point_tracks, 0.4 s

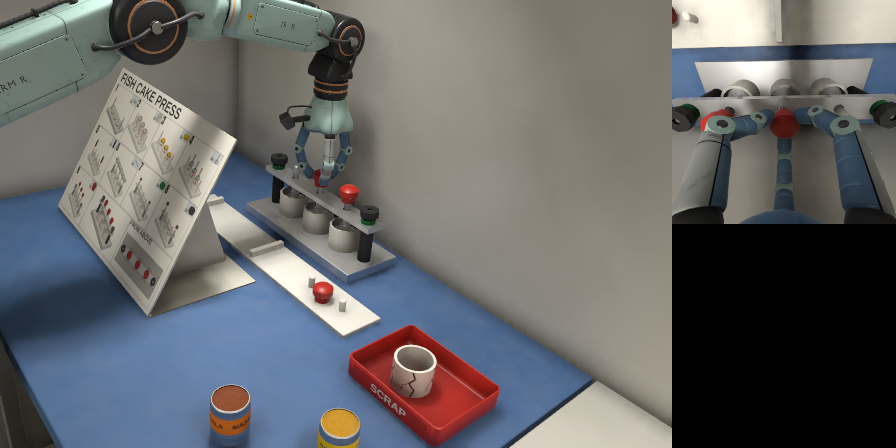R -25 -93 1153, -10 88 46, -15 -47 87, 27, tips 0 -21 145, 20 10 146, -18 11 145. Base. Camera 595, 9 -88 -47
0: (327.5, 110.8, 1.097)
1: (323.1, 178.2, 1.132)
2: (319.9, 168.0, 1.173)
3: (0.000, -0.021, 0.145)
4: (0.020, 0.010, 0.146)
5: (-0.018, 0.011, 0.145)
base: (0.000, 0.000, 0.000)

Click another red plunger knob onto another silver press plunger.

0: (328.2, 108.3, 1.095)
1: (323.2, 174.3, 1.137)
2: (321.0, 167.4, 1.165)
3: (0.000, 0.004, 0.132)
4: (-0.013, -0.008, 0.123)
5: (0.012, -0.007, 0.124)
